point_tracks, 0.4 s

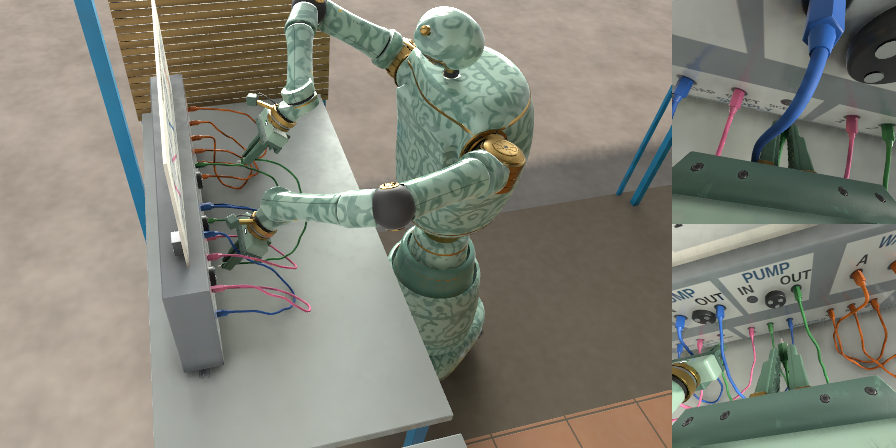R -220 -168 1448, -65 63 42, -25 -70 67, 12. L -260 92 1403, -64 64 43, -25 -70 67, 12. Base. Camera 1157, 3 -70 -71
0: (276.6, 122.3, 1.398)
1: (248.3, 159.9, 1.437)
2: (246.5, 152.1, 1.459)
10: (256.5, 229.7, 1.351)
11: (227.1, 256.2, 1.414)
12: (228.7, 265.8, 1.393)
base: (0.000, 0.000, 0.000)

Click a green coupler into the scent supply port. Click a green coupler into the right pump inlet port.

0: (276.6, 122.2, 1.397)
1: (248.0, 158.4, 1.441)
2: (246.8, 153.5, 1.455)
10: (246.5, 231.3, 1.346)
11: (217.5, 259.6, 1.404)
12: (218.4, 265.7, 1.390)
